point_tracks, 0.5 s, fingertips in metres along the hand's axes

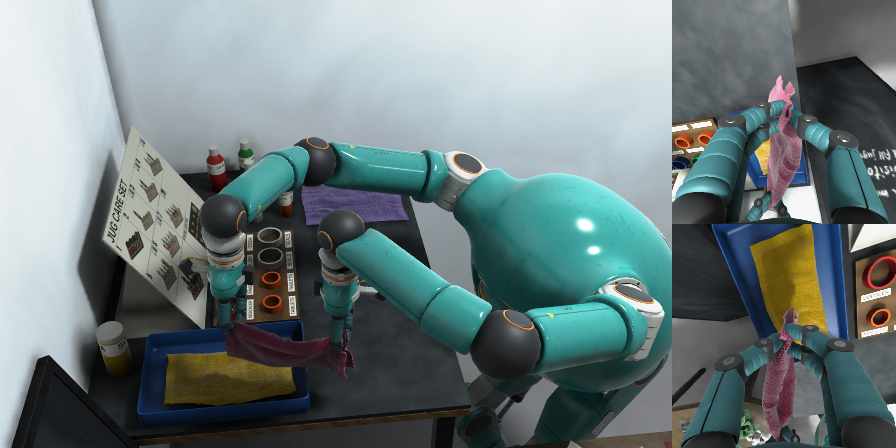R -186 176 1304, -3 80 60, 14 -59 80, 0, tips 0 -8 146, 12 9 147, -12 8 147. L 5 196 1270, -1 79 62, -14 61 -78, 0, tips 0 12 145, 12 -4 146, -12 -5 146. Base. Camera 1110, -3 -79 -61
0: (226.1, 270.4, 1.232)
1: (228.5, 326.2, 1.296)
2: (231.3, 318.3, 1.312)
3 thumb: (0.000, -0.008, 0.146)
4 index: (0.012, 0.009, 0.147)
5 middle: (-0.012, 0.008, 0.147)
10: (339.1, 285.9, 1.196)
11: (337.2, 341.1, 1.263)
12: (338.8, 332.6, 1.278)
13 thumb: (0.000, 0.012, 0.145)
14 index: (0.012, -0.004, 0.146)
15 middle: (-0.012, -0.005, 0.146)
base: (0.000, 0.000, 0.000)

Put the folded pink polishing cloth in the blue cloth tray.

0: (202.7, 270.0, 1.240)
1: (203.1, 326.6, 1.300)
2: (204.2, 318.9, 1.317)
3 thumb: (0.000, 0.009, 0.138)
4 index: (0.012, -0.004, 0.141)
5 middle: (-0.012, -0.005, 0.141)
10: (314.6, 273.7, 1.225)
11: (313.0, 328.1, 1.292)
12: (312.7, 319.8, 1.307)
13 thumb: (0.000, -0.003, 0.139)
14 index: (0.012, 0.006, 0.142)
15 middle: (-0.012, 0.006, 0.141)
